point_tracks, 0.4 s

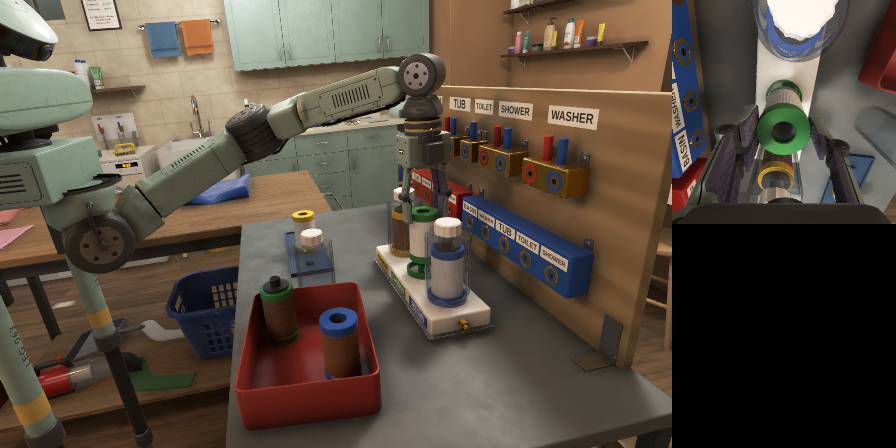R 168 -25 767, 9 93 35, -95 18 -25, 54. Base. Camera 435, -9 -93 -35
0: (421.8, 147.6, 0.725)
1: (439.6, 206.9, 0.776)
2: (405.0, 213.6, 0.758)
base: (0.000, 0.000, 0.000)

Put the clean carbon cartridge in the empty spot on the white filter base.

0: (421.5, 150.8, 0.728)
1: (438.2, 209.8, 0.779)
2: (405.9, 216.2, 0.761)
